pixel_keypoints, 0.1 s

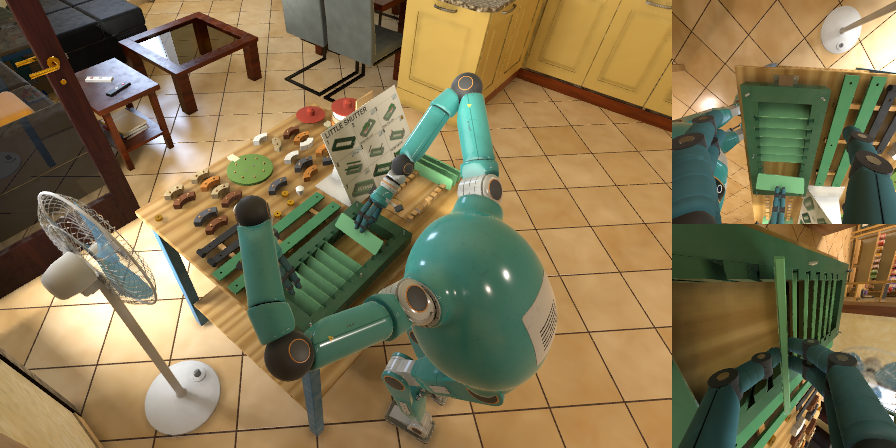R 85 10 1379, -54 83 13, -43 -14 -89, 2, tips 0 -10 145, 12 9 146, -12 9 147. L -158 120 1078, 7 62 78, -76 -48 45, 126, tips 0 75 145, 12 -74 147, -12 -74 147. Base. Camera 1122, 0 -67 -74

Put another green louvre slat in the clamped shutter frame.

R544456501525503498524503504t500524487i500479490m500478489 L427528501 B500500500
